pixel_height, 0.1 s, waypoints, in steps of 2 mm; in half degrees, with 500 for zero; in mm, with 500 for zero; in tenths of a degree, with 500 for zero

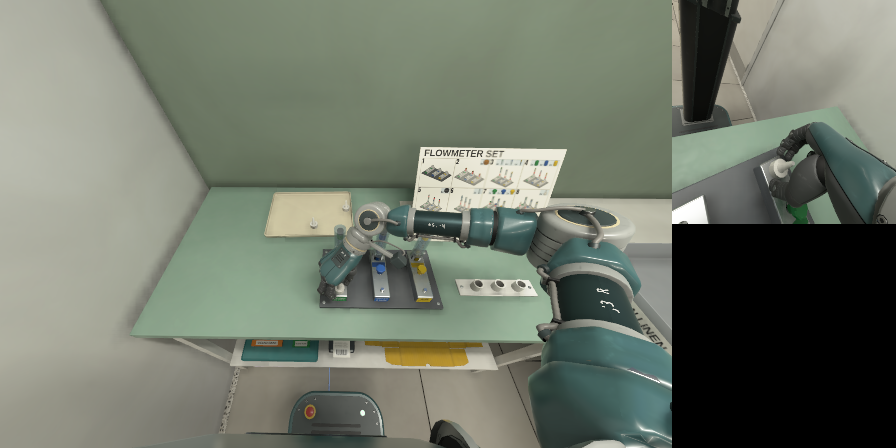R 6 565 252, 0 100 0, -80 0 -60, 34, tips 15 22 124, 24 71 126, 6 71 125, -10 40 66, -21 39 60. Base. Camera 1477, 0 77 64, 100 0 0

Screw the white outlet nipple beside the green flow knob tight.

R338286456499424499499t500500500i500501500m500500500r500500500l500500500 B500500500
